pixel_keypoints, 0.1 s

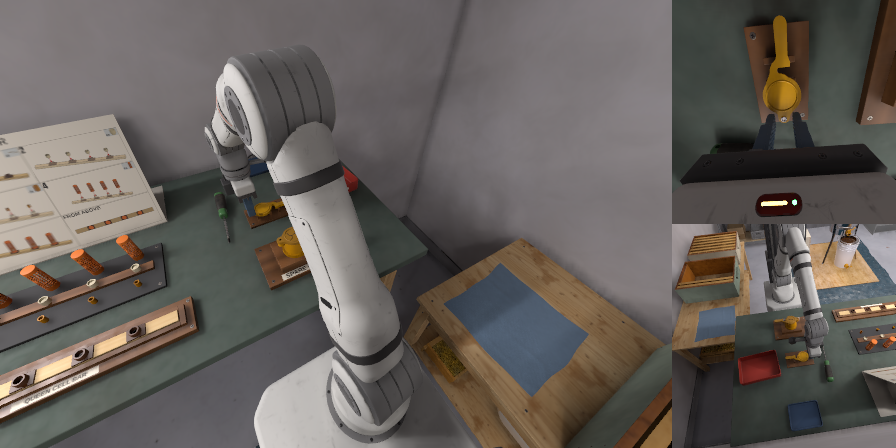R -249 -45 751, 0 68 73, 48 64 -60, 24. Camera 562, 0 -68 -73

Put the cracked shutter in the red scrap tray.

R402422494411467494416480494
